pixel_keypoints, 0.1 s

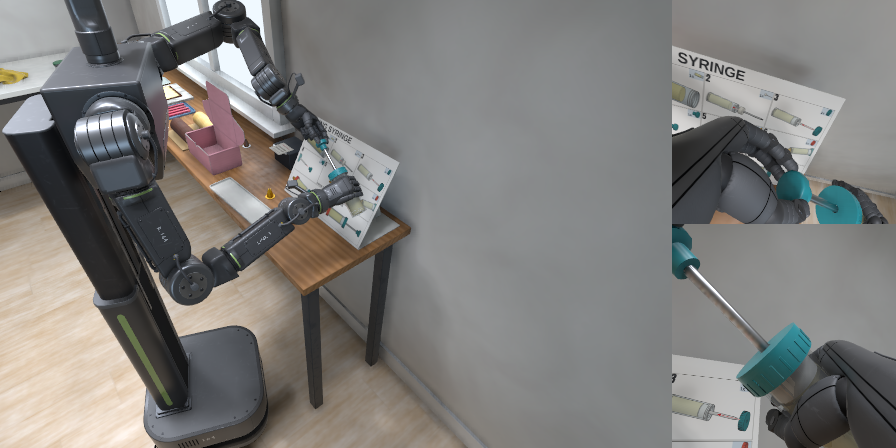R 42 -103 1087, 45 -5 89, 75 -53 -41, 0, tips 14 31 101, 17 47 103, 4 35 98, -10 41 100, -23 54 91. L -42 -227 1073, 47 87 -14, -43 8 -90, 24, tips 13 -20 105, 20 -55 106, 5 -57 105, -8 -35 47, -18 -35 43. Base. Camera 1725, 0 -77 -64

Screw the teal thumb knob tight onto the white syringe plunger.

R494441500511447500517441500t499520493i501491498m500498499r500499500l499499500 L464321500479374498490375502t500501500i500499500m500499500r500501500l500500500 B500500500
